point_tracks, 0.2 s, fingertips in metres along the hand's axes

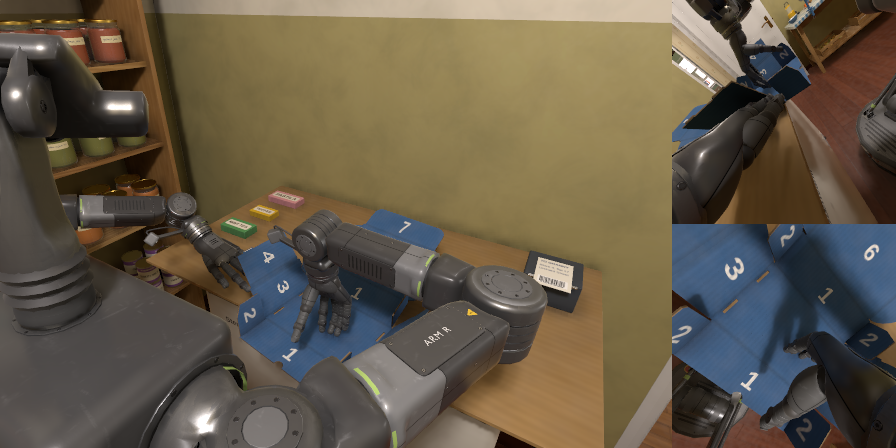R -47 213 759, -27 96 3, 46 10 88, 96, tips 15 -12 123, 21 101 126, 5 110 124, -12 107 122, -28 103 103. L -263 156 932, 20 91 37, -82 -5 56, 30, tips 55 -104 74, 33 -146 93, 4 -152 102, -17 -142 101, -40 -123 85. Base. Camera 1469, 1 -87 -49
0: (327.5, 272.4, 0.755)
1: (295.1, 335.0, 0.707)
2: (325.1, 326.3, 0.810)
3 thumb: (0.015, -0.012, 0.123)
4 index: (0.021, 0.101, 0.126)
5 middle: (0.005, 0.110, 0.124)
6 ring: (-0.012, 0.107, 0.122)
7 little: (-0.028, 0.103, 0.103)
10: (211.7, 243.4, 0.888)
11: (220.4, 285.6, 0.946)
12: (234.2, 288.6, 0.918)
13 thumb: (0.055, -0.104, 0.074)
14 index: (0.033, -0.146, 0.093)
15 middle: (0.004, -0.152, 0.102)
16 ring: (-0.017, -0.142, 0.101)
17 little: (-0.040, -0.123, 0.085)
base: (0.000, 0.000, 0.000)

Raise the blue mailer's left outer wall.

0: (327.6, 280.1, 0.763)
1: (294.0, 341.1, 0.707)
2: (322.4, 335.1, 0.811)
4 index: (0.021, 0.106, 0.124)
5 middle: (0.010, 0.121, 0.123)
7 little: (-0.028, 0.104, 0.103)
10: (222.9, 239.5, 0.861)
11: (225.3, 280.6, 0.927)
12: (240.8, 286.0, 0.902)
14 index: (0.025, -0.145, 0.095)
15 middle: (0.004, -0.158, 0.092)
16 ring: (-0.018, -0.145, 0.097)
